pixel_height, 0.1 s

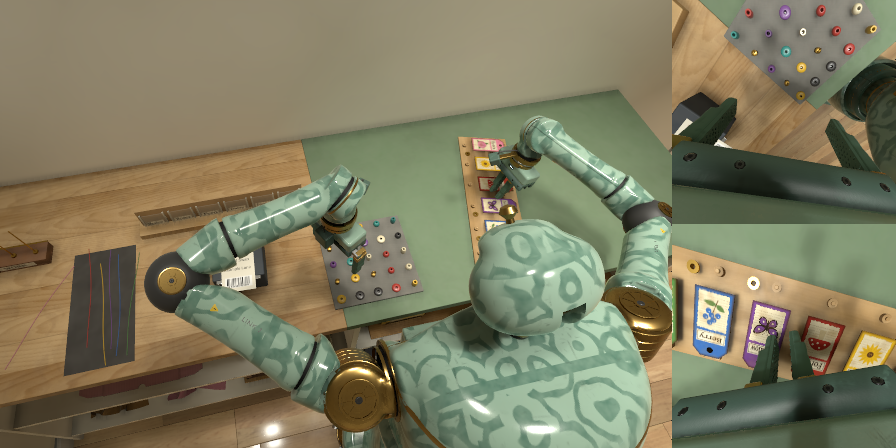R 461 916 647, -15 99 -8, -42 1 91, 15. L 20 780 397, 1 100 0, 68 0 -74, 110. Base. Camera 964, 2 86 51, 100 -2 0

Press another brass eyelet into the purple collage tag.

R485201046500499500503 L336248184 B500500500
